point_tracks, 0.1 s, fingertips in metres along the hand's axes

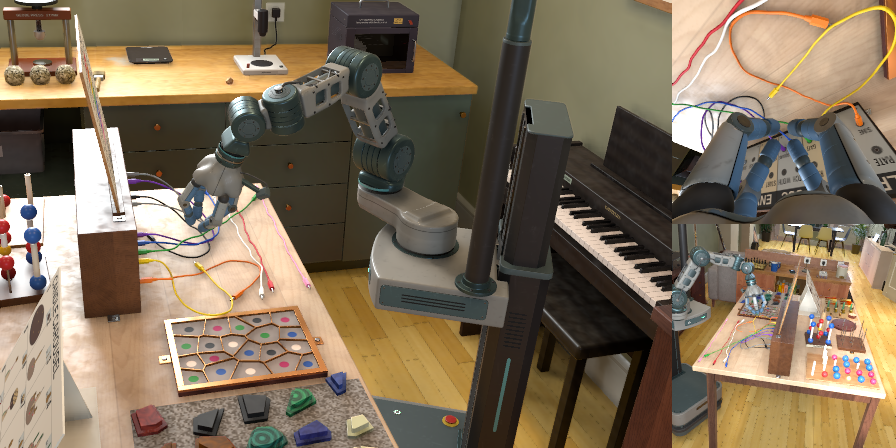R -287 -11 1708, -43 75 51, -81 -7 -58, 21, tips 0 -21 158, 20 0 157, 0 20 157, -20 0 157. Base. Camera 925, 7 -89 -45
0: (220.1, 173.9, 1.647)
1: (208.7, 218.5, 1.720)
2: (191.1, 217.0, 1.696)
3 thumb: (0.000, -0.021, 0.158)
4 index: (0.020, 0.000, 0.157)
5 middle: (0.000, 0.020, 0.157)
6 ring: (-0.020, 0.000, 0.157)
base: (0.000, 0.000, 0.000)

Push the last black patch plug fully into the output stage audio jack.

0: (208.8, 170.3, 1.682)
1: (198.6, 212.3, 1.760)
2: (179.9, 209.1, 1.739)
4 index: (0.021, 0.000, 0.158)
5 middle: (0.000, 0.021, 0.158)
6 ring: (-0.021, 0.000, 0.158)
base: (0.000, 0.000, 0.001)
